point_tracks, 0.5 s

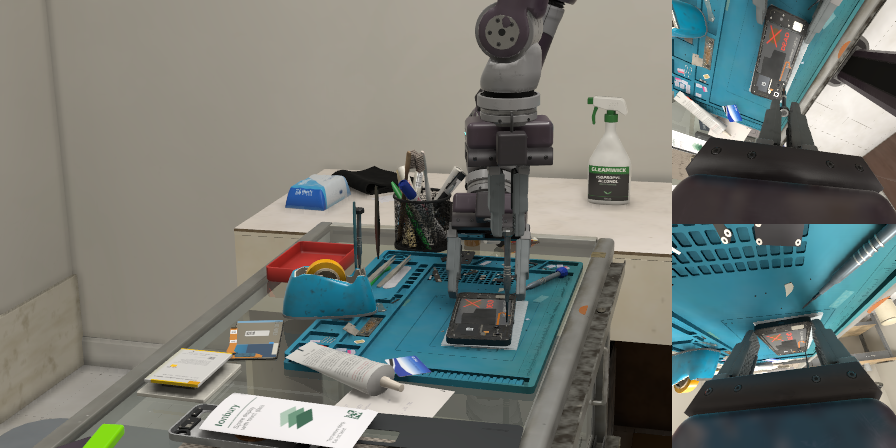R 192 81 1429, -9 93 -36, 98 2 -19, 74. L 198 0 1295, 3 96 27, 100 -2 -5, 14. Base. Camera 486, -3 -96 -26
0: (489.8, 200.1, 1.472)
1: (448.7, 285.6, 1.438)
2: (523.3, 288.1, 1.420)
10: (507.5, 120.2, 1.263)
11: (521.2, 222.4, 1.294)
12: (491.8, 222.9, 1.296)
base: (0.000, 0.000, 0.000)

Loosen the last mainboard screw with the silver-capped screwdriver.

0: (489.7, 200.1, 1.472)
1: (451.1, 285.6, 1.438)
2: (520.5, 287.9, 1.421)
10: (507.2, 120.2, 1.262)
11: (510.9, 224.8, 1.285)
12: (501.9, 220.7, 1.303)
